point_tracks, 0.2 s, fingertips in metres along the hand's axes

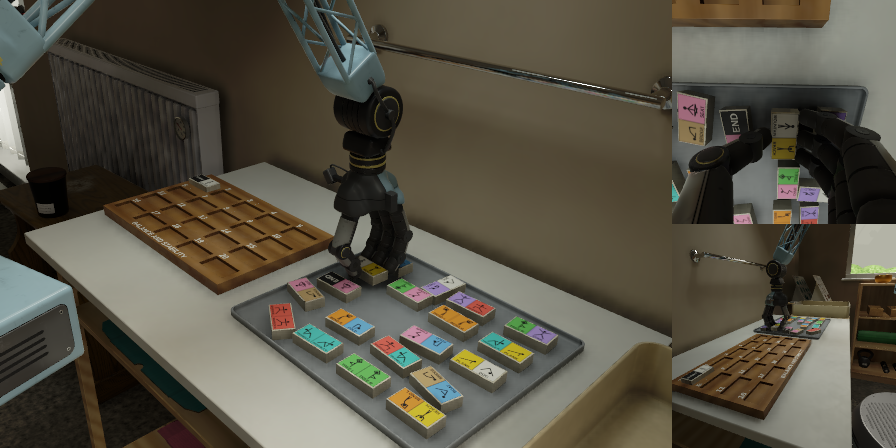R 54 66 1152, 1 89 45, 77 -30 57, 31, tips 0 -27 175, 30 26 178, 0 27 178, -30 27 178. Camera 1365, 1 -90 -44
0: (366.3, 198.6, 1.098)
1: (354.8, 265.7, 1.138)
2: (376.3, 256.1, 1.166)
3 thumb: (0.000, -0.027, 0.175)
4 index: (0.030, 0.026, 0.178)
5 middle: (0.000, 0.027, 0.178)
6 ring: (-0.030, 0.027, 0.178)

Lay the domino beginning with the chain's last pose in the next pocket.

0: (364.3, 186.0, 1.091)
1: (356.1, 252.5, 1.135)
2: (371.4, 245.9, 1.156)
3 thumb: (0.000, -0.012, 0.170)
4 index: (0.030, 0.017, 0.175)
5 middle: (0.000, 0.018, 0.175)
6 ring: (-0.030, 0.017, 0.175)
